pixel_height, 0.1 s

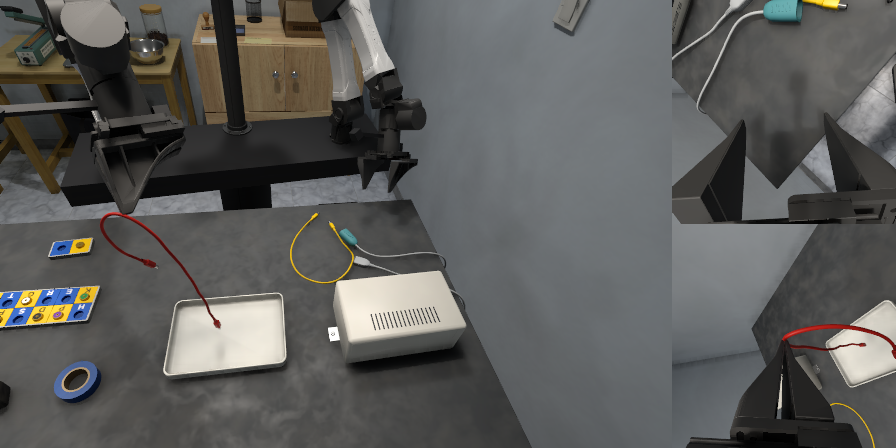R -227 308 318, 46 61 -65, -50 78 38, 0. L 153 578 721, 3 84 -55, -73 39 56, 75. Camera 657, 6 71 70, 100 -8 0

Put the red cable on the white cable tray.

R112211349497499502499 L376186079
